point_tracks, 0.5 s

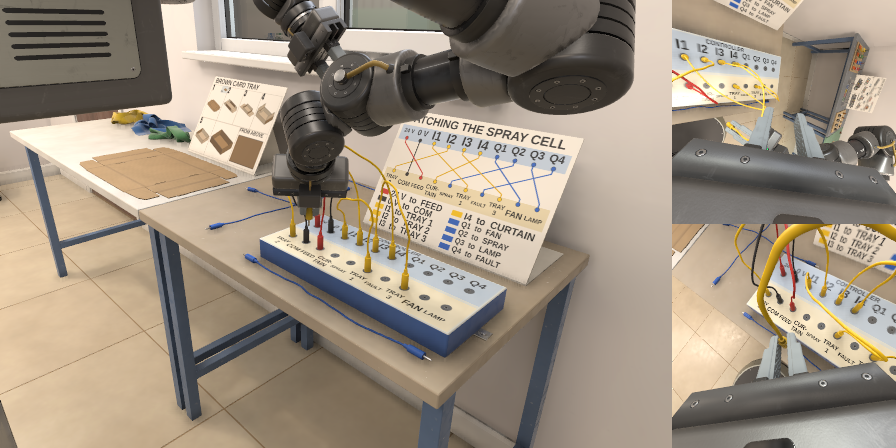R -45 -29 787, -7 45 89, 100 3 6, 10. L 20 -228 782, 57 82 -7, 46 -38 -80, 30. Base. Camera 1208, 1 -92 -40
0: (309.8, 166.2, 0.680)
1: (299.5, 205.7, 0.786)
2: (317.6, 206.4, 0.788)
10: (306.8, 30.1, 0.791)
11: (354.5, 77.4, 0.762)
12: (340.1, 96.0, 0.803)
base: (0.000, 0.000, 0.000)

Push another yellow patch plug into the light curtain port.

0: (307.8, 197.2, 0.746)
1: (312.0, 229.5, 0.854)
2: (322.8, 230.3, 0.851)
10: (306.9, 29.6, 0.791)
11: (354.6, 77.0, 0.762)
12: (340.2, 95.5, 0.803)
